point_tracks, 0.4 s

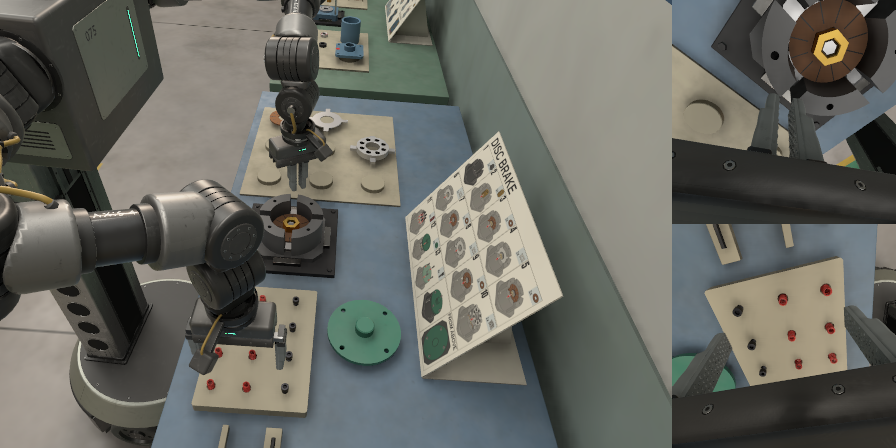R -147 206 713, -6 71 70, -100 -7 -1, 110. L -85 -90 1028, -6 71 70, -89 28 -36, 11. Base. Camera 769, 6 -71 -70
0: (232.4, 311.4, 0.629)
1: (282.0, 359.4, 0.714)
2: (197.5, 353.8, 0.712)
10: (296.7, 136.8, 0.945)
11: (290.1, 184.1, 1.023)
12: (303.0, 180.6, 1.034)
base: (0.000, 0.000, 0.000)

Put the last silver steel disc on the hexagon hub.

0: (232.5, 311.0, 0.630)
1: (282.0, 359.1, 0.714)
2: (197.6, 353.5, 0.712)
10: (307.2, 110.0, 1.021)
11: (300.2, 155.9, 1.100)
12: (312.1, 153.0, 1.111)
